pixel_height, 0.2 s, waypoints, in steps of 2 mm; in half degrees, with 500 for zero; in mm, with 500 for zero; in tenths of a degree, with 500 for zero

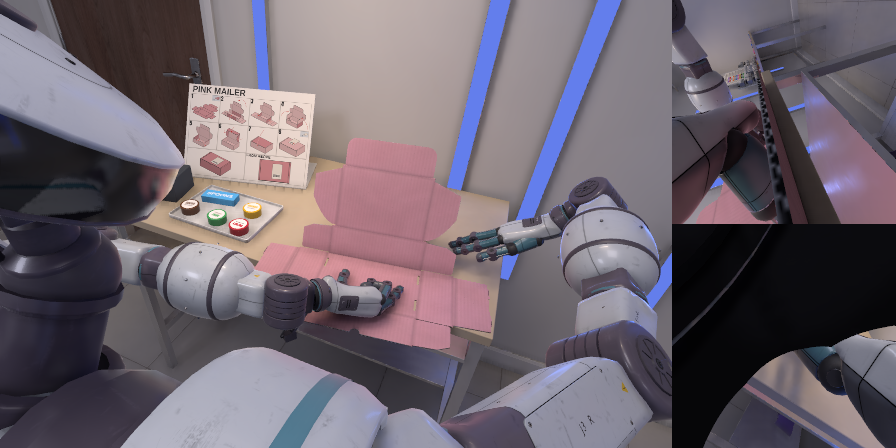R 436 628 712, -6 100 0, -94 -6 34, 35, tips 73 128 91, 37 178 119, 6 189 126. L 109 633 659, 35 32 88, -93 1 36, 77, tips 19 9 152, 22 -122 155, 8 -55 93. Base. Camera 1445, 2 58 82, 100 -4 0

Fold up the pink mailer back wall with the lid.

R520274417493515481499t500500500i500502499 L370285401499500502485t507497501i506508502m500500500 B500500500
